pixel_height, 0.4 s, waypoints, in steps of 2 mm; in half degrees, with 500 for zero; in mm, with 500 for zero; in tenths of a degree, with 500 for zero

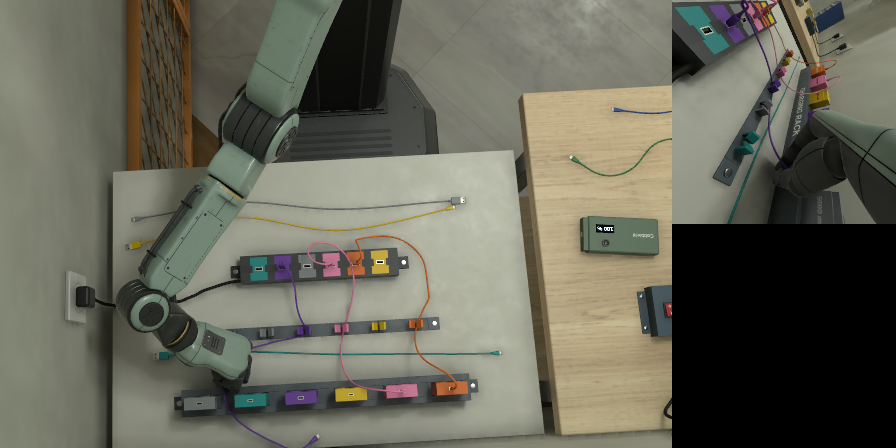R -196 1392 -2, -7 88 -46, 99 0 -15, 0, tips 19 49 149, 22 64 150, 8 53 83, -13 49 74. Base. Camera 2269, 0 98 20, 100 0 0

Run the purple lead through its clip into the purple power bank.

R227373441500501500500t500504499i501497499m500500500r500501499 B500500500
